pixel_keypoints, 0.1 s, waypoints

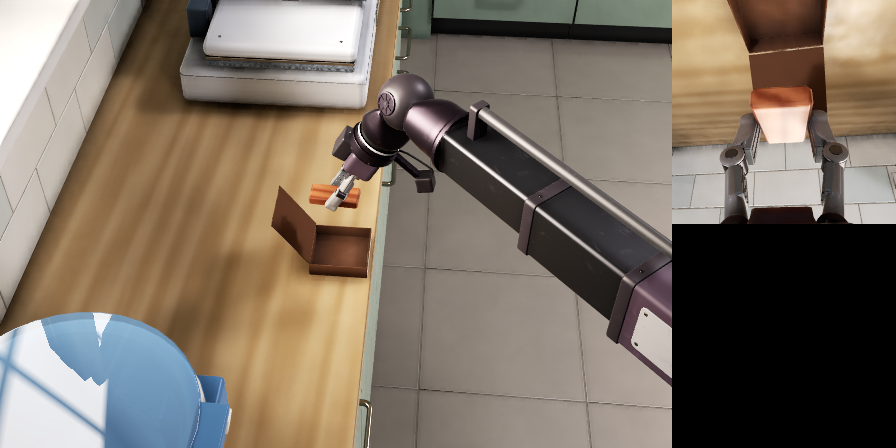R 0 -45 1362, -46 57 68, -18 69 -70, 33. Camera 1057, -2 -71 -70

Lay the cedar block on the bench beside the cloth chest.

R528377497494435499483466504
